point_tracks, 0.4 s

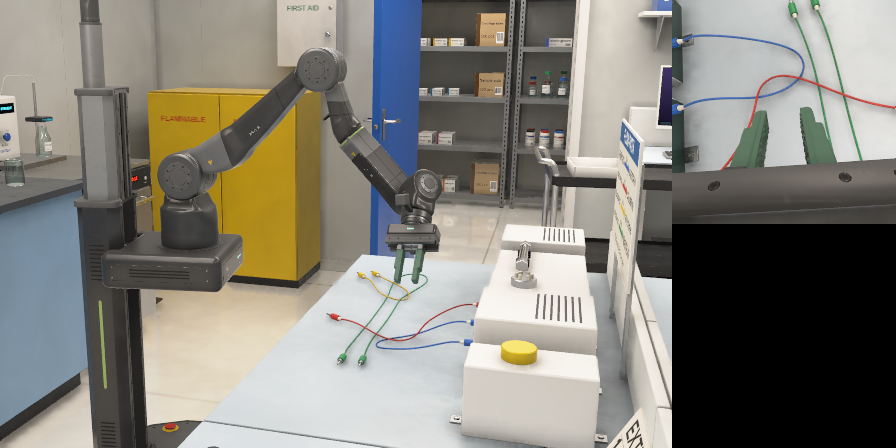R 151 114 1670, -19 86 -47, -92 1 40, 28. Base. Camera 598, 1 -97 -22
0: (413.7, 227.6, 1.726)
1: (416.3, 276.2, 1.660)
2: (394.9, 275.8, 1.680)
base: (0.000, 0.000, 0.000)

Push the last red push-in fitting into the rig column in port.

0: (413.0, 229.3, 1.715)
1: (402.7, 278.0, 1.655)
2: (384.6, 275.6, 1.687)
